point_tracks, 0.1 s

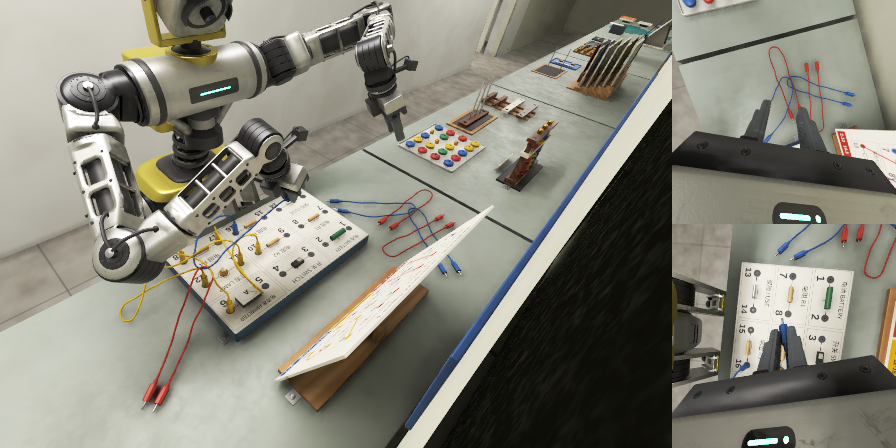R -105 -65 806, 12 38 92, 91 32 -25, 11. L 150 -233 894, 36 58 73, 31 66 -68, 37. Base. Camera 1470, 11 -74 -67
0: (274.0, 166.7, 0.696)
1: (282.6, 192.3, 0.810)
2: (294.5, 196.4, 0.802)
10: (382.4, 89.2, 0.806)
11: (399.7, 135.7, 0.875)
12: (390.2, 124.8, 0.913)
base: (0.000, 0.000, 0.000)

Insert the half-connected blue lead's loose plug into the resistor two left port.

0: (284.6, 159.6, 0.709)
1: (287.2, 193.8, 0.813)
2: (295.6, 195.5, 0.810)
10: (382.4, 89.0, 0.806)
11: (399.7, 135.6, 0.874)
12: (390.2, 124.6, 0.913)
